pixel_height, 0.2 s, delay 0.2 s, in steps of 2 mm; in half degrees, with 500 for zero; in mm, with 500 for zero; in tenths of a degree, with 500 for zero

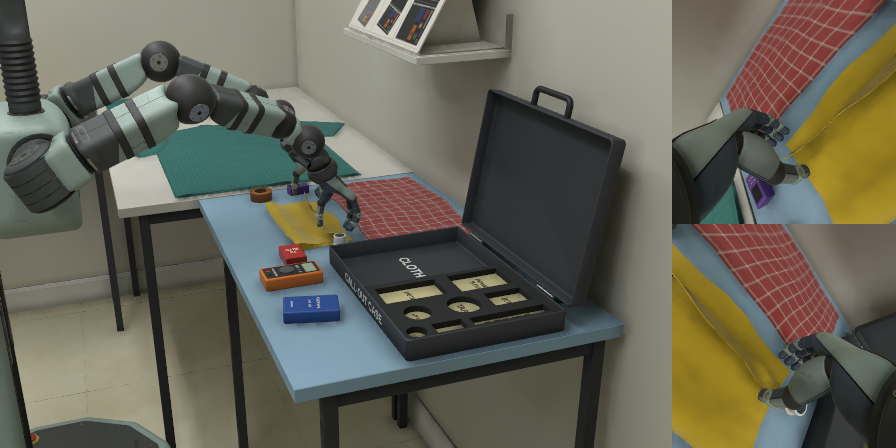R -20 648 1641, -21 98 -7, 93 22 30, 48, tips 13 9 104, 18 70 106, 3 70 105, -10 70 102. L -84 648 1849, -21 97 -8, -92 -22 -31, 49, tips 12 -9 104, 18 -70 105, 3 -70 105, -11 -70 102. Base. Camera 1484, -1 37 93, 100 2 0

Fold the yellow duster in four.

R334222418501500499501t500500500i500500500m500499500r500500500 L307191418501500499499t500500500i500500500m500500500r500500500 B500500500
